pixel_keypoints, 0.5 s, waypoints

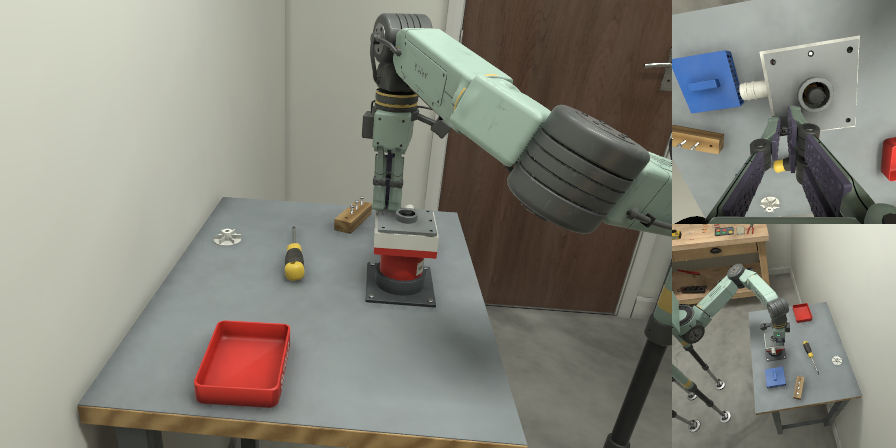R 84 -41 873, -4 90 42, -23 40 -89, 8. Base. Camera 473, 4 -90 -43

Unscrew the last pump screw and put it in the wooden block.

R555350507543456499554462514 B500500500
